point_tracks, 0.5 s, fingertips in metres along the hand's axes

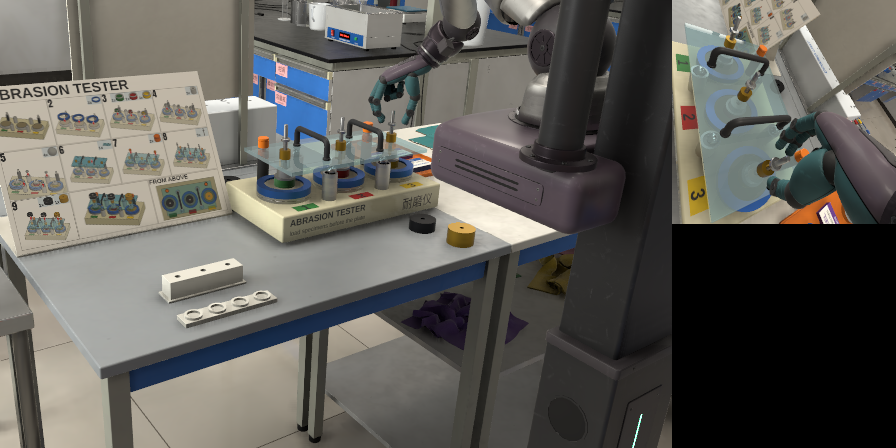R 122 -227 1588, -9 92 38, -99 -13 8, 35, tips 15 22 124, 24 72 125, 6 72 125, -10 42 57, -22 40 52. Base. Camera 584, 6 -92 -39
0: (399.5, 59.4, 1.542)
1: (405.5, 117.6, 1.585)
2: (379.9, 114.7, 1.590)
3 thumb: (0.015, 0.022, 0.124)
4 index: (0.024, 0.072, 0.125)
5 middle: (0.006, 0.072, 0.125)
6 ring: (-0.010, 0.042, 0.057)
7 little: (-0.022, 0.040, 0.052)
base: (0.000, 0.000, 0.000)

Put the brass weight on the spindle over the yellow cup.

0: (425.6, 64.0, 1.470)
1: (440.6, 125.2, 1.515)
2: (396.6, 121.5, 1.517)
3 thumb: (0.015, 0.004, 0.124)
4 index: (0.024, 0.089, 0.125)
5 middle: (0.007, 0.089, 0.125)
6 ring: (-0.010, 0.041, 0.064)
7 little: (-0.021, 0.039, 0.058)
